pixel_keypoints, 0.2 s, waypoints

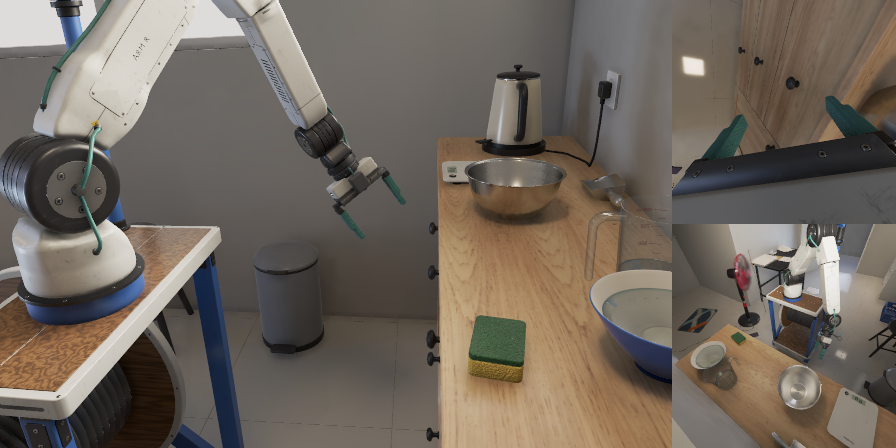R 97 -17 1192, 60 77 22, 76 -63 14, 110. Camera 663, -5 -92 -38

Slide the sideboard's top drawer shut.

done
